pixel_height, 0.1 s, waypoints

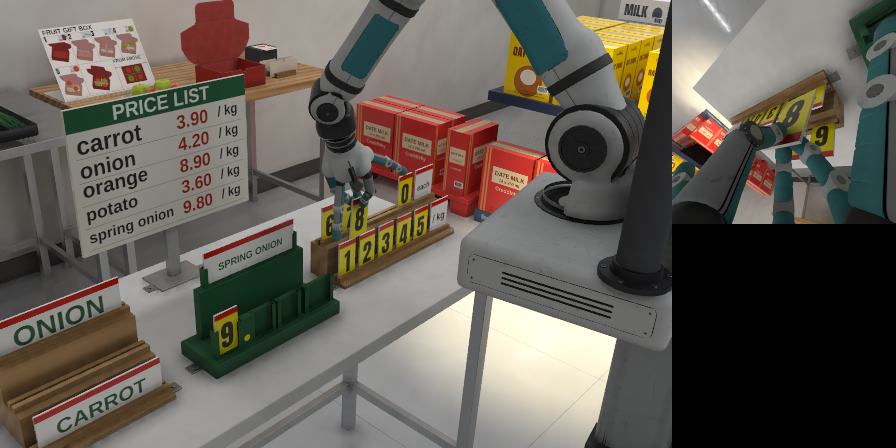R 60 585 1342, 26 92 31, -72 -3 69, 4, tips 0 -8 147, 109 -35 133, 7 8 147, -7 9 147, -105 -34 135. Base. Camera 809, 1 43 90, 100 -2 0

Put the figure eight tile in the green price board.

R353204225498500500496t500503499i501499500m497497498r502498499l500500500 B500499500
